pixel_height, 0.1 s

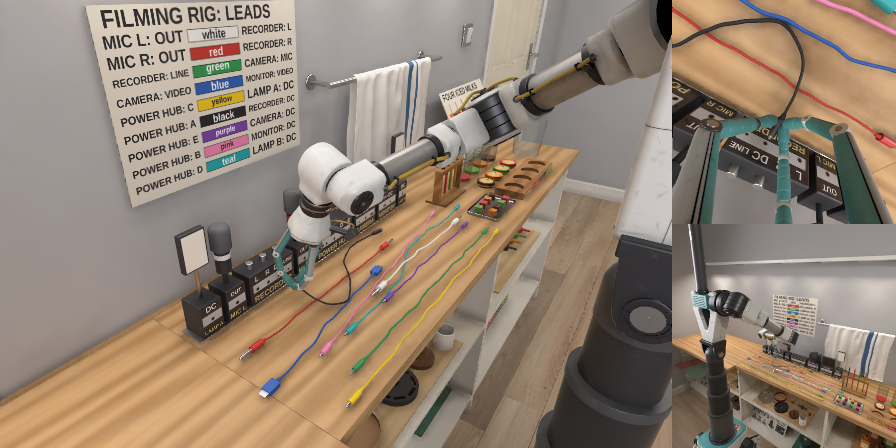R -92 556 798, -25 95 18, -59 0 -81, 4, tips 0 -16 198, 4 2 199, -4 2 199. Base. Camera 600, 0 46 89, 100 0 0

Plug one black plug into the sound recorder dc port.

R289283038500500500507t500511496i483491492m517490492 B500500500
